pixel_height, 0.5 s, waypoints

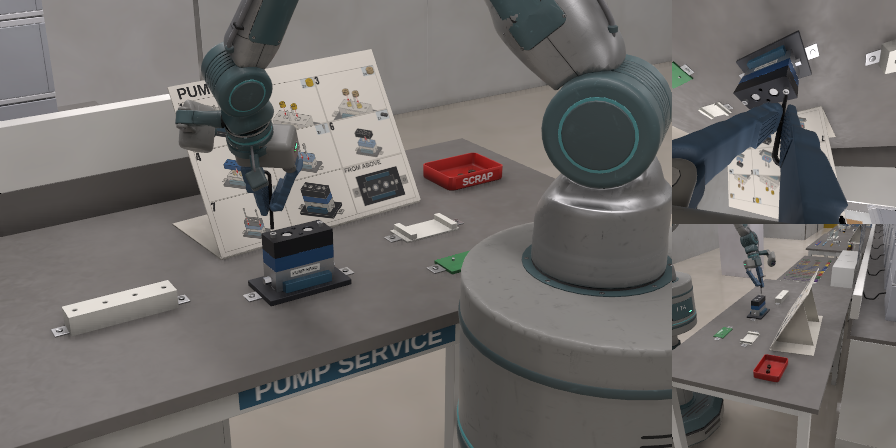R -117 526 1328, 8 88 47, -98 -1 19, 5. Base. Camera 675, -1 39 92, 100 3 0

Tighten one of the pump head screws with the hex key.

R268208138500500500495 B500500500
